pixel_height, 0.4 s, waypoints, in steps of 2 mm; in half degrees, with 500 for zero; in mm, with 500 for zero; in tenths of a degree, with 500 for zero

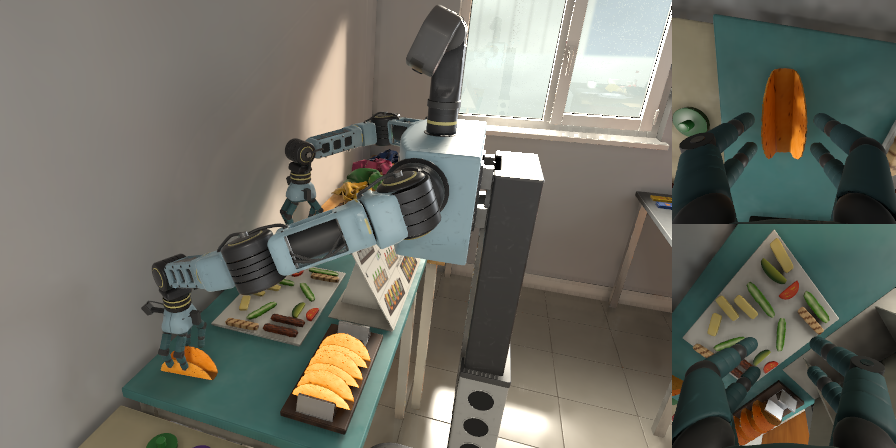R -97 566 1234, 0 100 0, 87 0 49, 53, tips 19 -35 131, 19 35 131, -19 35 131, -19 -35 131. L -349 728 846, 0 100 0, 21 0 98, 61, tips 19 38 131, 19 -38 131, -19 -38 131, -19 38 131. Base. Camera 1629, 0 42 91, 100 -1 0

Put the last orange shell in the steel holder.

R301222531500500500501t500500500i500500500m500500500r500500500 L185351450500500500489t500494500i500505500m500505500r500495500 B500500500
